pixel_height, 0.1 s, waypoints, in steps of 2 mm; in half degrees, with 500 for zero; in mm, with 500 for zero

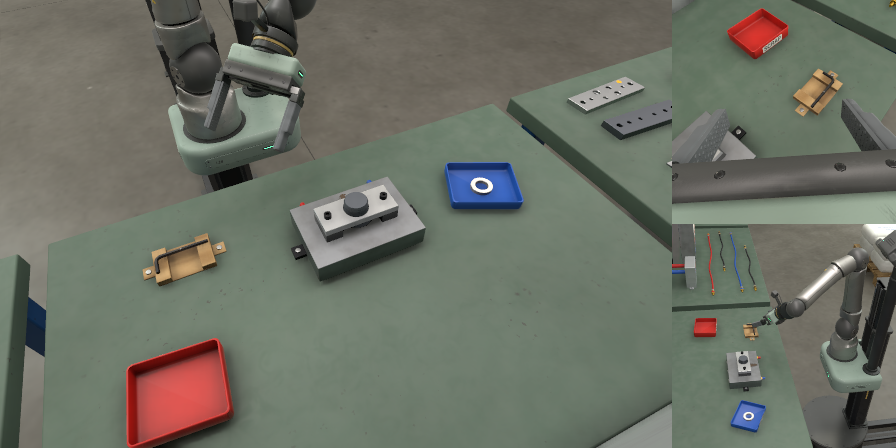R -153 383 498, -35 62 -71, -92 -6 40, 110. Camera 1443, -3 77 63, 100 4 0

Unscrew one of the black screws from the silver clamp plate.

hold
